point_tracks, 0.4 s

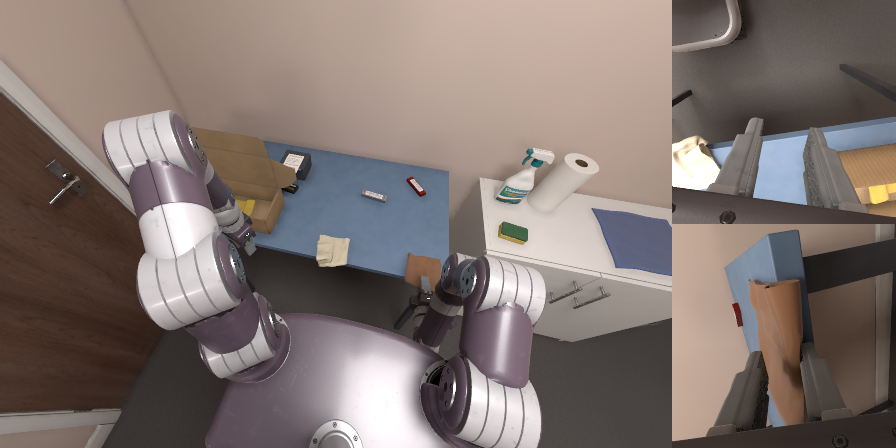R 307 210 904, 22 -55 80, -8 81 58, 30. L -273 67 772, 0 56 83, -83 -46 31, 37. Base. Camera 1676, 0 -57 -82
0: (423.7, 310.5, 0.807)
1: (423.9, 277.5, 0.889)
2: (419.9, 287.1, 0.918)
10: (231.3, 222.9, 0.672)
11: (238.0, 240.7, 0.780)
12: (251.4, 249.9, 0.763)
base: (0.000, 0.000, 0.000)

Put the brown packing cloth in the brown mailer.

0: (424.1, 310.8, 0.804)
1: (423.5, 279.3, 0.891)
2: (420.9, 285.6, 0.910)
10: (231.3, 223.0, 0.672)
11: (238.0, 240.7, 0.780)
12: (251.4, 250.0, 0.762)
